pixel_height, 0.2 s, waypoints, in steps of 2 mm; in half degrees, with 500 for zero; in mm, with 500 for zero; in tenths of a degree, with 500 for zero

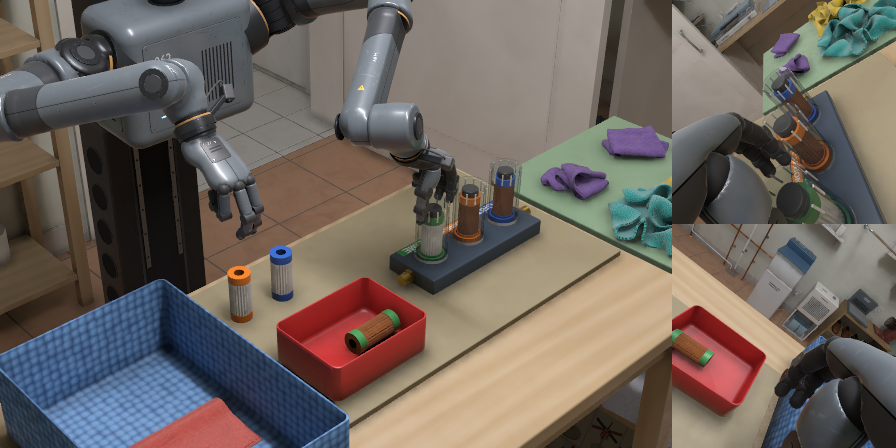R -161 912 1440, 0 100 0, 65 0 -76, 49, tips 17 14 123, 26 79 125, 6 80 125, -13 40 67. L 160 1010 1634, 0 100 0, -53 0 -85, 67, tips 17 -5 124, 27 -89 125, 6 -88 125, -13 -40 67. Base. Camera 1990, 0 54 84, 100 1 0

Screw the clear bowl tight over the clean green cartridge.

R233217539500500500500t500500500i500500500r500500500 L432203491500477500501t500500500i500500500m500500500r500500499 B500500500
